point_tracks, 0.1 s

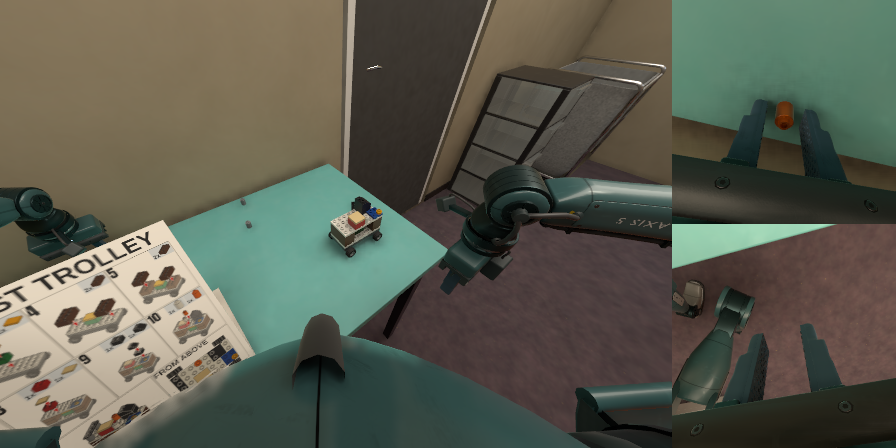R 226 111 432, 1 70 71, 80 -43 42, 30. L -613 85 584, -12 59 80, -76 47 -45, 30. Base. Head -3 46. Camera 499, 0 -70 -72
0: (481.1, 240.3, 0.346)
1: (444.9, 287.6, 0.421)
2: (459.9, 273.6, 0.442)
10: (60.0, 229.8, 0.488)
11: (87.8, 260.9, 0.573)
12: (111.5, 250.7, 0.596)
base: (0.000, 0.000, 0.000)
head: (-0.053, 0.798)

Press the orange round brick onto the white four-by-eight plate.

10: (60.1, 229.7, 0.488)
11: (95.2, 257.7, 0.580)
12: (104.6, 253.6, 0.589)
